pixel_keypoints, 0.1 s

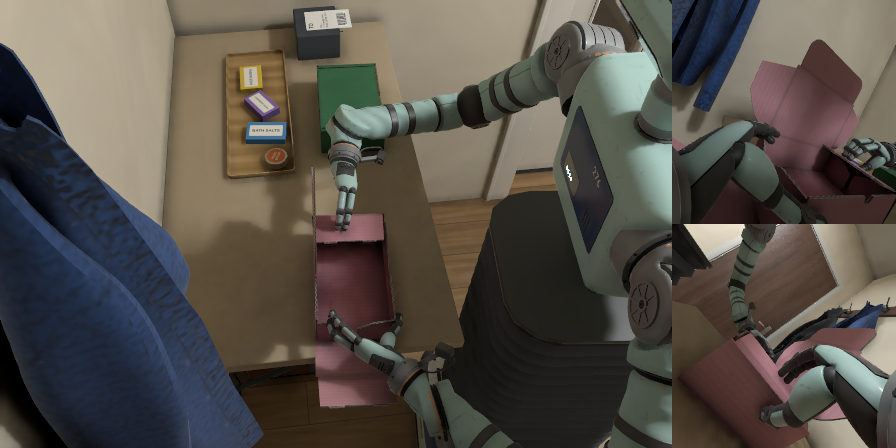R 13 -5 1186, -14 97 21, 0 21 -98, 43, tips 13 11 105, 18 67 105, 4 66 106. L 51 160 1073, -11 -64 76, 98 7 19, 81, tips 17 19 98, 18 -99 99, 3 -98 100. Base. Camera 1881, -1 -59 -80

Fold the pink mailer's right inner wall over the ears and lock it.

R514413478504494491504510498t500502500i500500500m499499499 L538721504556637502500636505t500498501i500500500m491507502
